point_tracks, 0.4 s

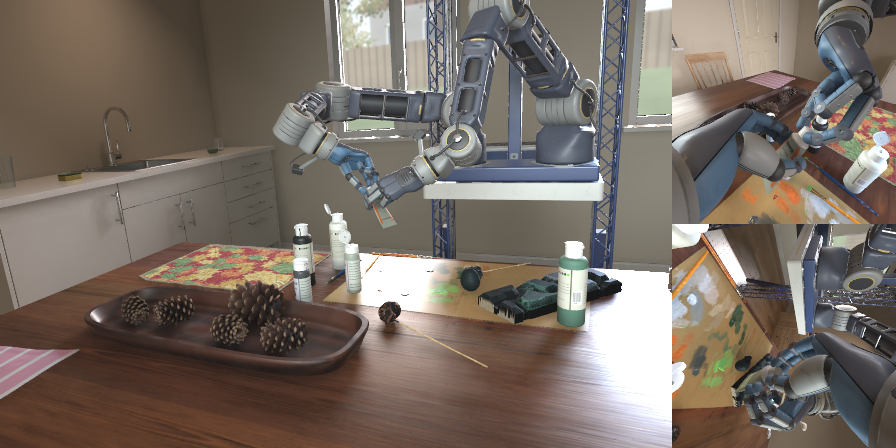R 72 -79 1074, 46 84 -29, 78 -23 58, 9, tips 14 28 105, 20 49 105, 6 50 105, -8 36 47. L 88 -50 1060, -40 50 76, 79 -22 56, 26, tips 13 -19 104, 20 -56 105, 5 -58 105, -9 -36 47. Camera 416, -7 -97 -24
0: (341.9, 145.1, 1.109)
1: (362.2, 188.8, 1.066)
2: (371.9, 186.3, 1.083)
3: (0.014, 0.028, 0.105)
4: (0.020, 0.049, 0.105)
5: (0.006, 0.050, 0.105)
6: (-0.008, 0.036, 0.047)
10: (402.9, 168.0, 0.969)
11: (382.8, 198.3, 1.073)
12: (367.2, 202.3, 1.048)
13: (0.013, -0.019, 0.104)
14: (0.020, -0.056, 0.105)
15: (0.005, -0.058, 0.105)
16: (-0.009, -0.036, 0.047)

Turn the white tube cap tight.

0: (341.9, 145.3, 1.110)
1: (363.1, 189.4, 1.072)
2: (370.8, 186.1, 1.077)
3: (0.015, 0.036, 0.102)
4: (0.020, 0.046, 0.104)
5: (0.005, 0.046, 0.103)
6: (-0.008, 0.036, 0.048)
10: (402.8, 168.0, 0.969)
11: (380.2, 198.9, 1.069)
12: (369.7, 201.6, 1.052)
13: (0.014, -0.033, 0.101)
14: (0.019, -0.050, 0.103)
15: (0.005, -0.050, 0.103)
16: (-0.009, -0.035, 0.047)
